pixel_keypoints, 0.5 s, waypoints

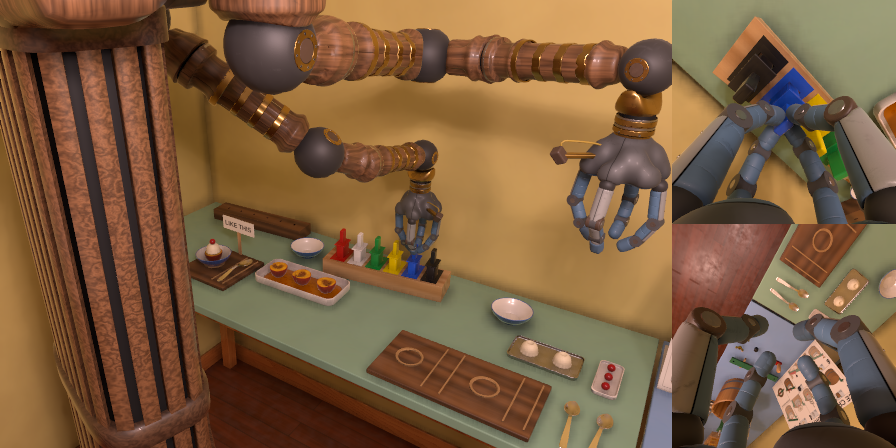R 464 20 956, -1 90 44, 72 -30 63, 55, tips 0 -37 179, 27 0 179, 0 37 179, -27 0 179. L 232 68 1634, -1 90 43, -42 39 -82, 16, tips 0 17 177, 12 0 178, 0 -19 177, -12 0 177. Base. Camera 898, 1 -90 -43

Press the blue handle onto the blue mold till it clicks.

R785419505761526506777507503i499500500m500500500r500500500 L581476501576535504579530497t500471479i456499460m500544465r543500462 B500500500
